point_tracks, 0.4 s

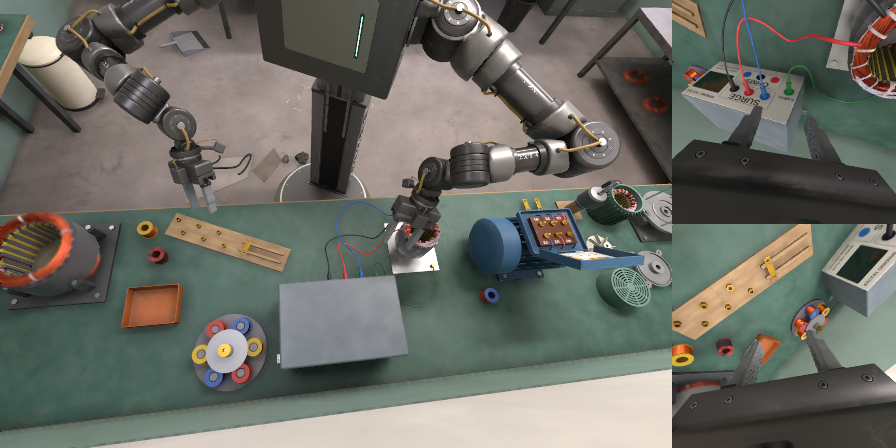R -347 -48 786, 8 87 48, 86 19 -48, 60. L 167 46 808, -35 78 52, 94 27 23, 60. Base. Camera 946, 9 -41 -91
0: (187.7, 160.2, 0.728)
1: (192.5, 202.4, 0.806)
2: (212.2, 207.4, 0.767)
10: (419.3, 203.8, 0.745)
11: (410.1, 243.9, 0.817)
12: (383.8, 236.3, 0.798)
base: (0.000, 0.000, 0.000)

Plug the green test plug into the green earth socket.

0: (187.6, 160.3, 0.728)
1: (192.4, 202.5, 0.806)
2: (212.2, 207.5, 0.767)
10: (420.2, 202.9, 0.744)
11: (410.9, 243.2, 0.815)
12: (384.5, 235.4, 0.797)
